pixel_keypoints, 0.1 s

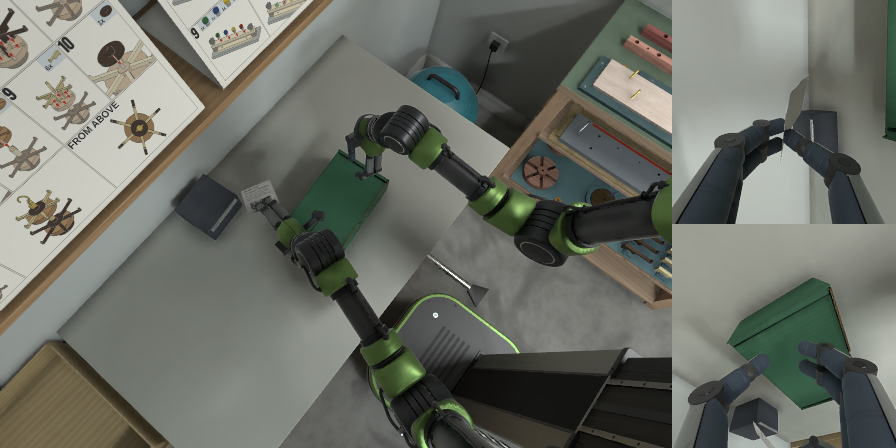R 53 -147 1118, -21 43 88, 51 81 -28, 30, tips 0 -24 146, 12 23 147, -12 23 147. L -165 -38 1048, -64 -59 50, 14 55 83, 0, tips 0 7 144, 12 -6 147, -12 -6 146. Base. Camera 1159, -1 -28 -96

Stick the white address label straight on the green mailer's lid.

R534365500t500500500i500500500m500500500 L467532498450477505449466500t500492497i500508496m500507497 B500500500
